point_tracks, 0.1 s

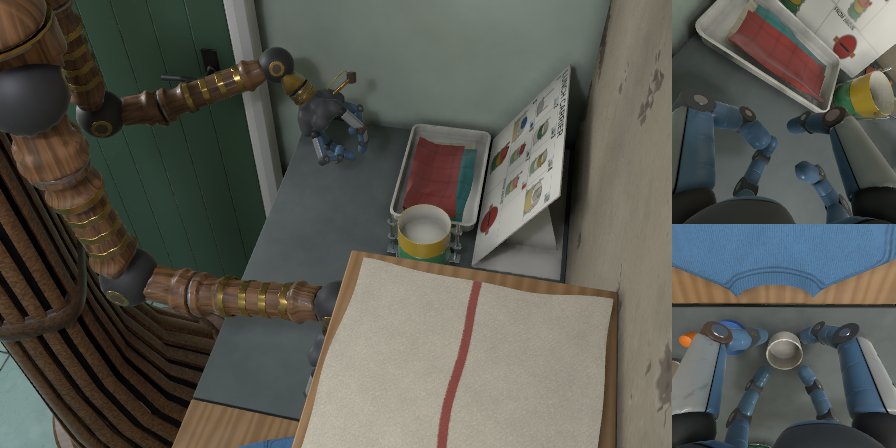R 22 320 1459, 6 66 75, -51 -62 59, 70, tips 0 -45 179, 44 0 179, 0 45 179, -44 0 178. L 51 -176 1811, 66 66 35, 60 -19 -77, 27, tips 0 19 171, 34 0 132, 0 -27 179, -34 0 132. Base. Camera 2155, -6 -66 -75
0: (343.0, 355.2, 1.369)
1: (358.7, 405.4, 1.432)
2: (334.6, 370.4, 1.486)
3: (0.000, -0.045, 0.179)
4: (0.044, 0.000, 0.179)
5: (0.000, 0.045, 0.179)
6: (-0.044, 0.000, 0.178)
10: (322.9, 114.7, 1.769)
11: (362.2, 147.5, 1.793)
12: (350.1, 152.7, 1.829)
13: (0.000, 0.019, 0.171)
14: (0.034, 0.000, 0.132)
15: (0.000, -0.027, 0.179)
16: (-0.034, 0.000, 0.132)
base: (0.000, 0.000, 0.000)

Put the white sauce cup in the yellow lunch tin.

0: (343.0, 355.2, 1.369)
1: (358.3, 404.7, 1.433)
2: (335.0, 371.0, 1.485)
3: (0.000, -0.043, 0.179)
4: (0.042, 0.000, 0.179)
5: (0.000, 0.042, 0.178)
6: (-0.042, 0.000, 0.178)
10: (322.9, 114.8, 1.769)
11: (362.3, 147.5, 1.793)
12: (350.0, 152.7, 1.829)
13: (0.000, 0.020, 0.173)
15: (0.000, -0.027, 0.180)
16: (-0.035, 0.000, 0.132)
